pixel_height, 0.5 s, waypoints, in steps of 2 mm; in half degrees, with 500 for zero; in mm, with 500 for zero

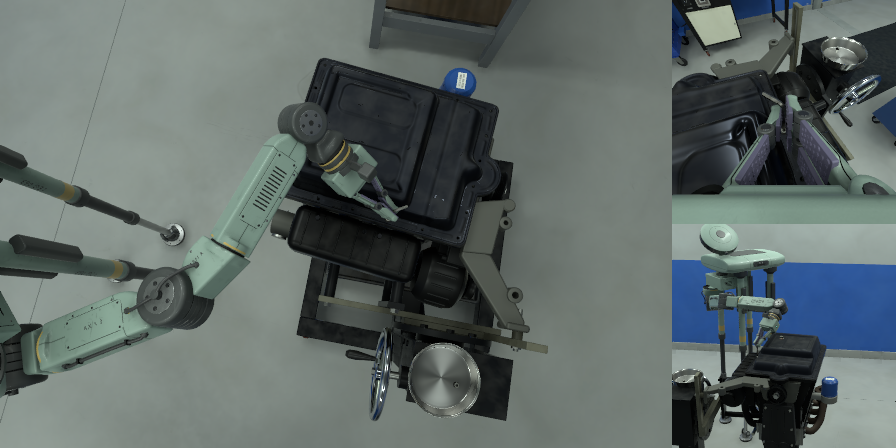R 101 867 177, 65 57 -49, -60 0 -80, 4. Camera 1885, 0 99 17, 100 0 0

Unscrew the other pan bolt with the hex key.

R387210509500458500496
